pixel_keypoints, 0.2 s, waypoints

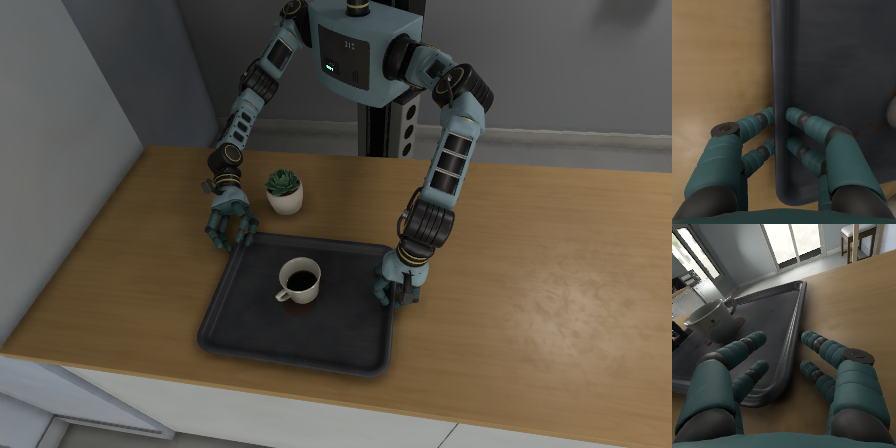R -235 41 870, 19 92 -35, -92 30 27, 36, tips 18 -26 131, 19 26 131, -19 26 130, -19 -26 131. L 113 145 782, -18 66 73, -97 -24 -2, 4, tips 19 8 130, 19 -12 131, -19 -11 129, -19 10 130. Camera 716, -5 -64 -77

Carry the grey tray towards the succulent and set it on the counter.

R387443476402508475381518475t500500499i500499500m500512502r500499499 L569552501549603500557606500t500482491i499539469m499531479r499472486
